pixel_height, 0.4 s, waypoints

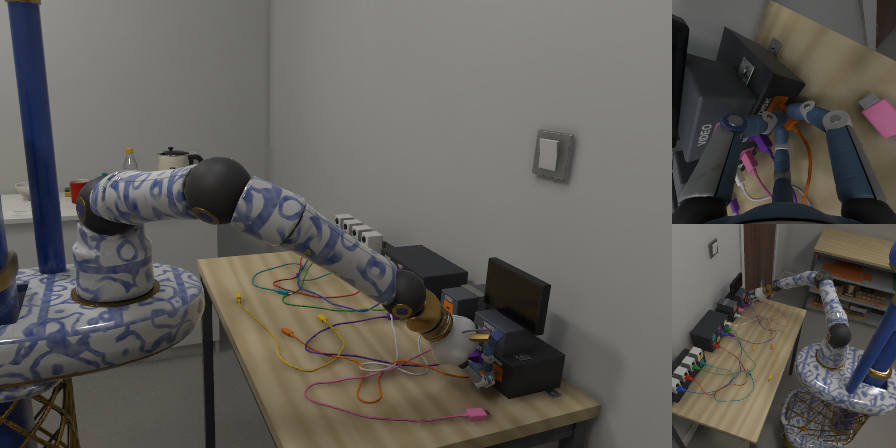R 289 505 859, 68 68 28, -63 73 -27, 6, tips 0 -5 141, 13 4 144, -14 4 144. Base. Camera 547, 1 27 96, 100 -4 0

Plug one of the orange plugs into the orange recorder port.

R487369042503499500494t500502498i483494491m517494491 B500500500
